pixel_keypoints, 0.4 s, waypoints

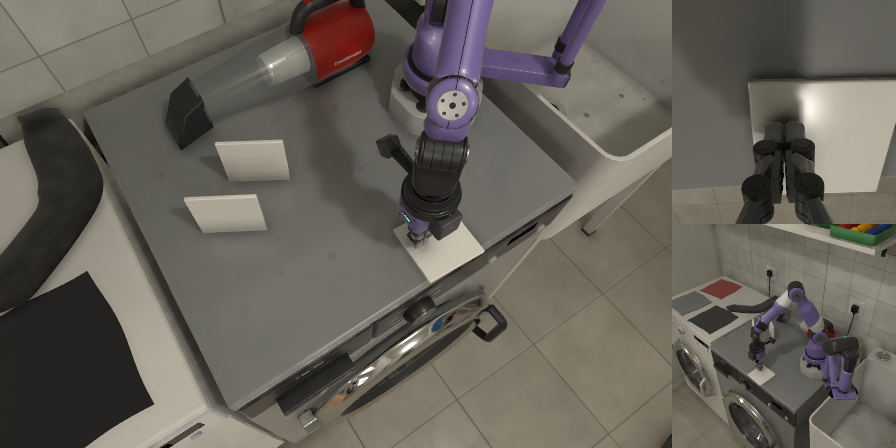R 117 20 661, 5 45 89, 84 -50 21, 0. Camera 615, -2 -47 -88

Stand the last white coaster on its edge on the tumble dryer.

R578497474562562477576548479
